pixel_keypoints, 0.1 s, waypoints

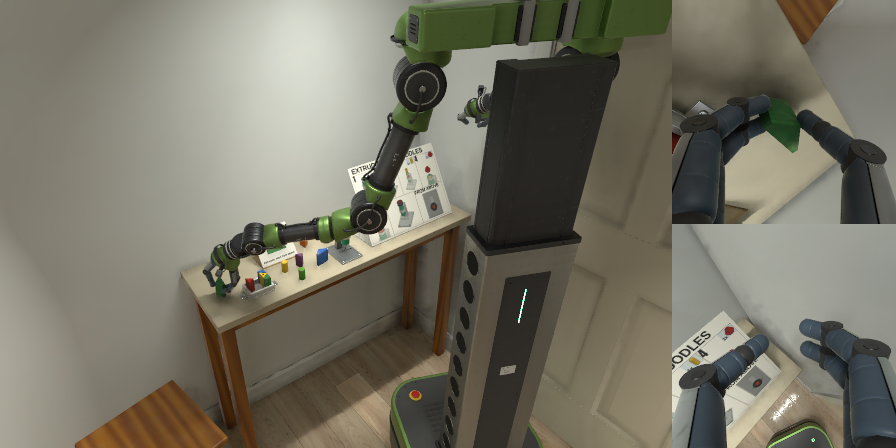R 499 -372 1695, 14 16 98, 99 5 -15, 28, tips 0 -23 145, 12 22 147, -12 22 147. L -373 196 1489, -31 79 54, -94 -34 -3, 25, tips 0 21 145, 12 -21 147, -12 -22 147. Base. Camera 1791, -3 -86 -51

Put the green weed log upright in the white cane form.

R640327500627346500644347499t500500500i500500500m500500500 L392541485384577494391584490t500496499i500503499m500505499 B500500500
